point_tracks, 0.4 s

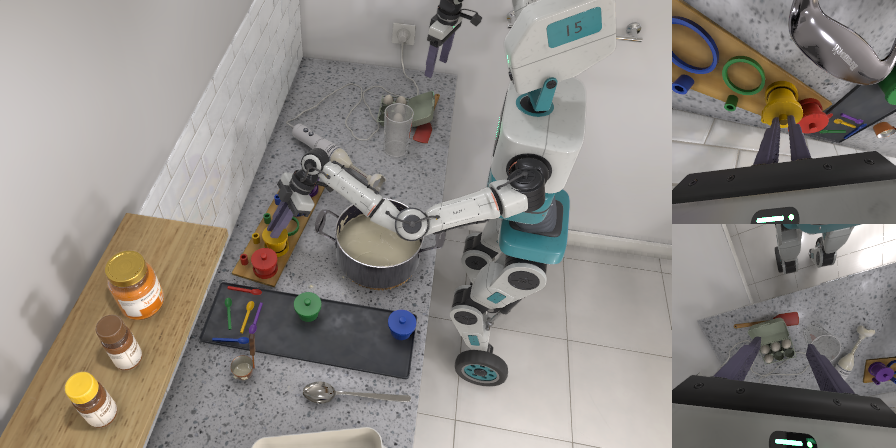R 317 -500 1863, -6 60 80, -58 63 -52, 85. L -178 19 1691, -48 71 52, 41 70 -58, 15. Base. Camera 2320, -1 -63 -77
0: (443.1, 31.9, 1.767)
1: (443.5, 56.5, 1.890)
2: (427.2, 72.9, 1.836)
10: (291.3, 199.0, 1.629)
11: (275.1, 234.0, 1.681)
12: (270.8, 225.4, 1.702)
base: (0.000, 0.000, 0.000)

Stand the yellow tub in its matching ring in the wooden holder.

0: (443.1, 31.9, 1.767)
1: (443.5, 56.5, 1.890)
2: (427.2, 72.8, 1.836)
10: (291.7, 201.7, 1.638)
11: (277.1, 239.5, 1.683)
12: (269.8, 224.7, 1.717)
